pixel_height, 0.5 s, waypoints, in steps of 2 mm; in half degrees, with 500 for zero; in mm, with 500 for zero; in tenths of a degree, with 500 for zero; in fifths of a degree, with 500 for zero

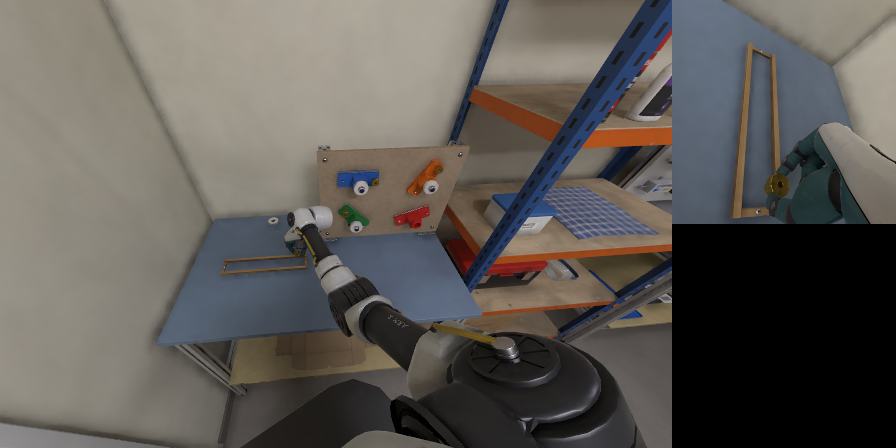R -145 659 564, 6 100 2, -92 5 38, 9, tips 16 30 124, 17 63 125, 6 44 64, -9 41 57, -21 40 52. Base. Head -30 42. Camera 1544, 0 67 74, 100 0 0

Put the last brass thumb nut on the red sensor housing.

R303247459506470470491t503525491i503478491m500501499r499503498l500502499 B500500500
